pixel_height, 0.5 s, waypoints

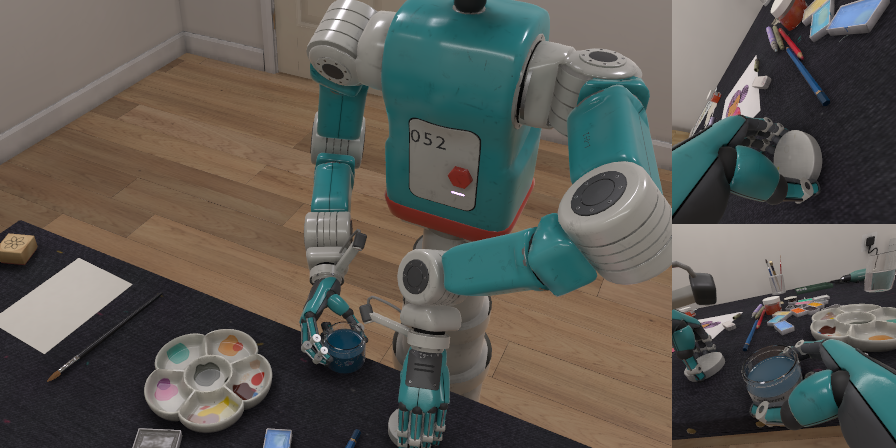R 5 640 593, 55 42 -72, -78 -4 -62, 44, tips 10 6 82, 15 59 83, 4 59 82, -7 26 42, -14 25 38. L 75 648 489, 0 100 0, 18 0 98, 46, tips 10 -4 83, 14 -59 83, 2 -60 83, -8 -55 80, -19 -56 72. Camera 661, 0 61 79, 100 1 0

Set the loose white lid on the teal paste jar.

R344346020500500500485t502526494i500486499m500485497r500500497l500500497 L409416021500498500484t501475496i500513499m500509499r500505500l500501500
